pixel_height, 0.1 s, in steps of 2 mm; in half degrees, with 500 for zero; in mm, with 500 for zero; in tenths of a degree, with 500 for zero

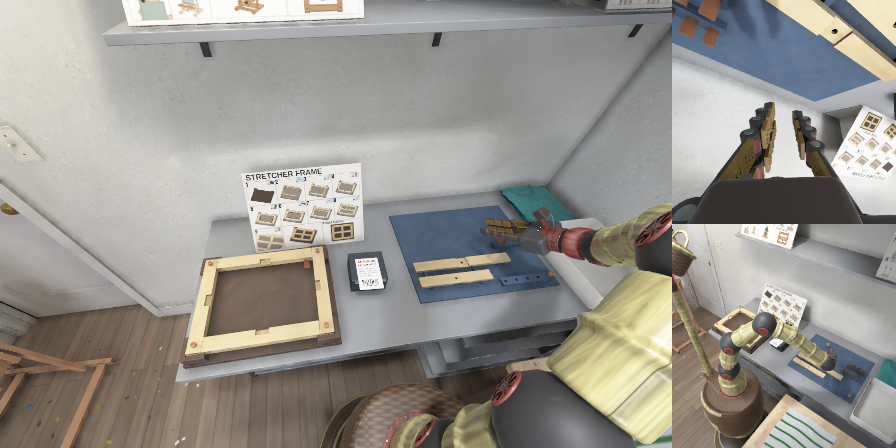R 496 631 541, -38 59 71, -77 22 -59, 23. Base. Camera 1611, 0 75 66, 100 0 0

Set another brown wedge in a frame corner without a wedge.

R505228482505520511500 B500500500
